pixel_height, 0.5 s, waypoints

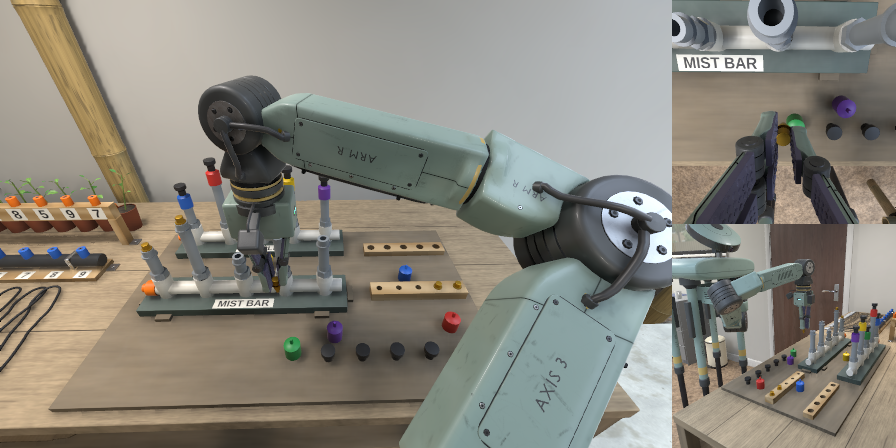R -97 322 314, 1 100 1, 100 -1 3, 10. Base. Head 0 35. Camera 489, 0 58 82, 100 0 0

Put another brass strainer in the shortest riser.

R233238186500500501498 B500500500 E501500
